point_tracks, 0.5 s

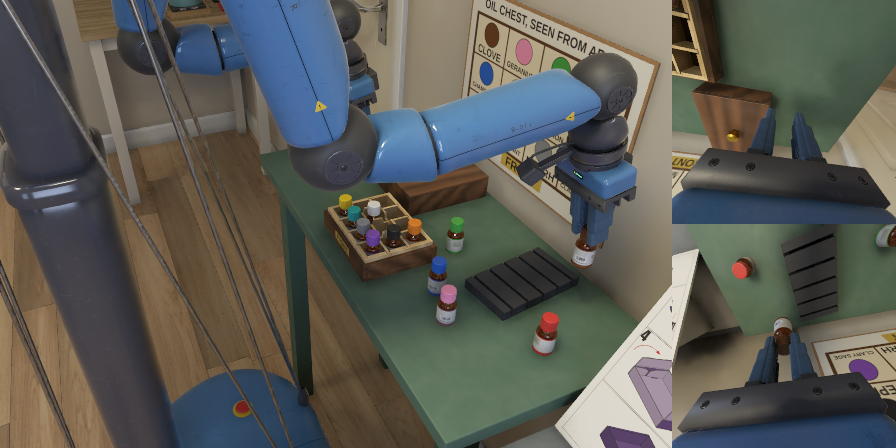R 352 7 829, 21 74 64, -37 -54 75, 20. L 51 -185 1174, 20 74 64, -39 -54 75, 25. Base. Camera 657, -1 -81 -59
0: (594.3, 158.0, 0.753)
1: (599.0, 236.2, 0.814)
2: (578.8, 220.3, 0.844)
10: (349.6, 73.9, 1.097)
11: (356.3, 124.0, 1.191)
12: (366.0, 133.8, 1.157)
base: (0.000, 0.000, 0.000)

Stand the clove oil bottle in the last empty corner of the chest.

0: (490.2, 123.6, 0.834)
1: (497.2, 193.6, 0.903)
2: (489.7, 187.0, 0.918)
10: (349.4, 73.9, 1.097)
11: (356.3, 124.0, 1.191)
12: (365.9, 133.7, 1.157)
